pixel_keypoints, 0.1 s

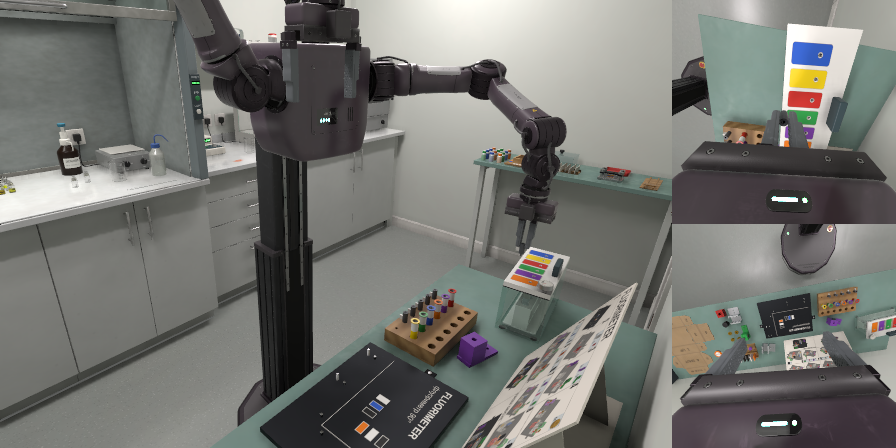R -21 -210 648, -2 92 38, 74 -25 63, 110. L 491 49 1065, -2 92 38, 78 25 -57, 12. Base. Camera 639, 2 -92 -38

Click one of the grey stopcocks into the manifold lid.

R486176500 L709456517705522519695519514 B500500500
